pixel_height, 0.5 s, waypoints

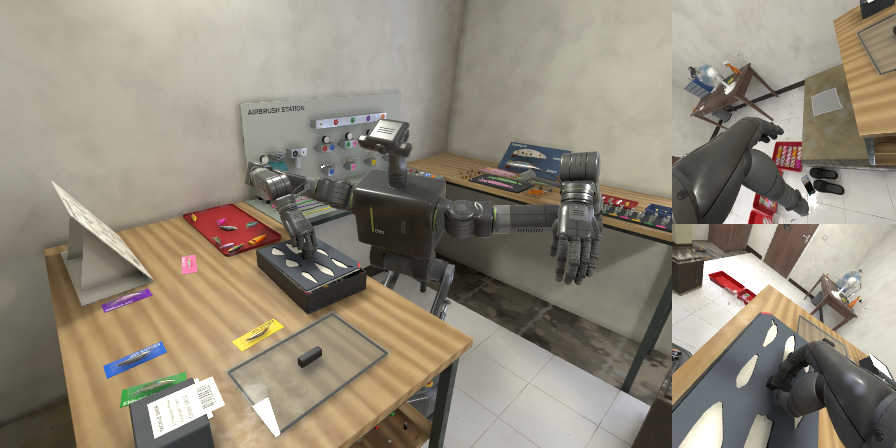R -90 536 988, 9 100 -2, 58 -7 -81, 12, tips 15 32 124, 24 60 125, 5 60 125, -10 43 56, -22 41 51. L 496 408 698, 0 100 0, 36 0 93, 96, tips 15 12 123, 21 -106 124, 4 -106 125, -13 -107 122, -28 -104 102. Base. Camera 625, 0 41 91, 100 0 0

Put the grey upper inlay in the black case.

R306255076500501505488t503524491i498487496m500487494r500500500l500500500 L557263218 B500500500
